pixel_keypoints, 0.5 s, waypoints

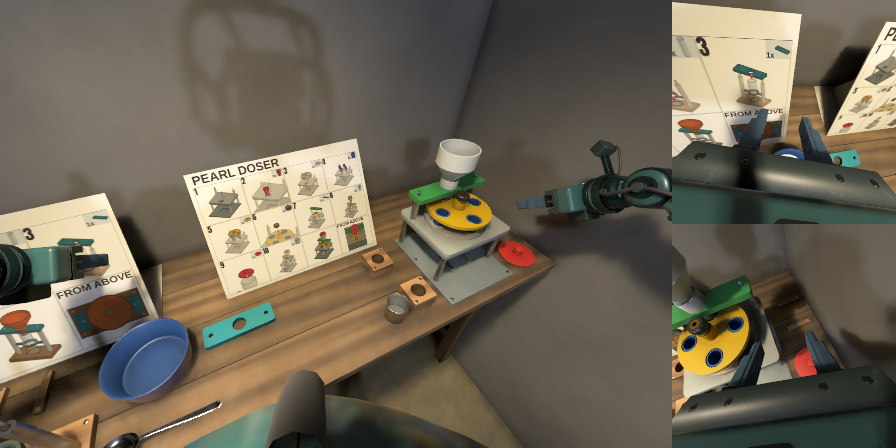R 458 -51 626, -19 2 98, 97 -17 19, 58. L -426 64 460, -11 6 99, 99 -10 12, 44. Base. Camera 578, 0 -74 -67

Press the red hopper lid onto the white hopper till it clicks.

R744534626684529611708525600 L170567499268552500227558500 B500500500
